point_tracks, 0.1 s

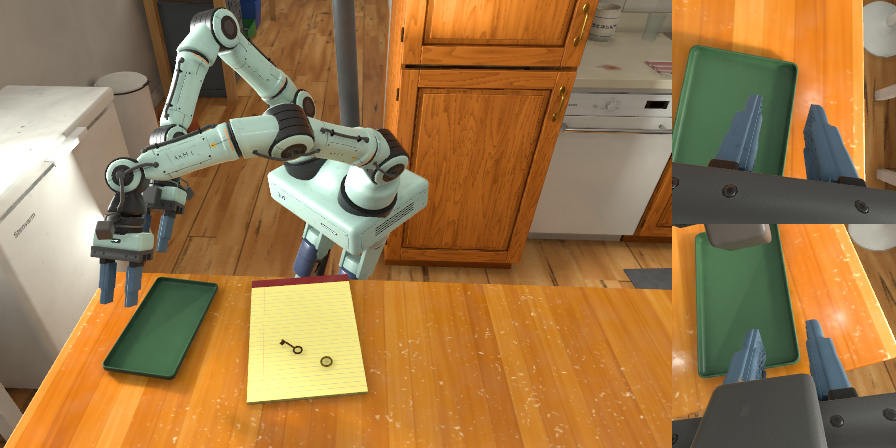R -382 43 1029, -13 98 -15, -98 -11 14, 37. L -397 136 912, -10 99 5, -99 -10 13, 37. Camera 773, 0 -79 -61
0: (160.6, 187.7, 1.048)
1: (163.2, 245.6, 1.025)
2: (137.3, 242.5, 1.033)
10: (123.2, 232.0, 0.906)
11: (103.7, 295.2, 0.916)
12: (132.7, 299.0, 0.908)

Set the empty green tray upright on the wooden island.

done
